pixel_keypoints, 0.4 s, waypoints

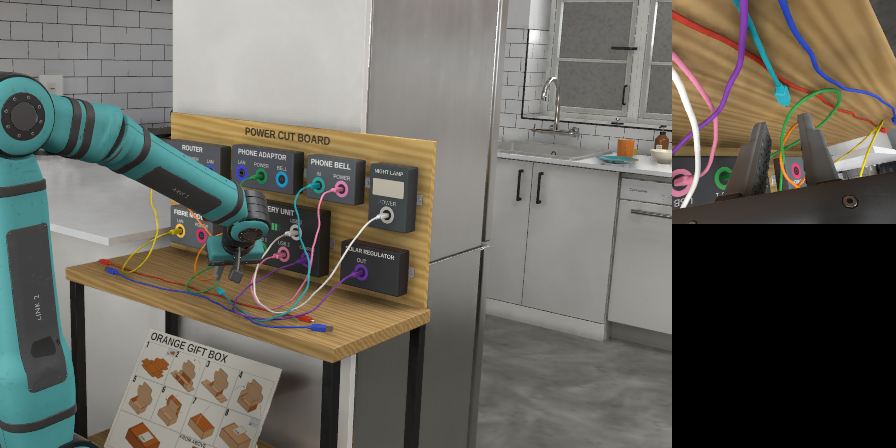R -237 106 1863, -29 55 79, -93 4 -37, 24. Camera 545, 4 -98 -20

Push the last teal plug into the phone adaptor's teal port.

R398548517396590516377592516
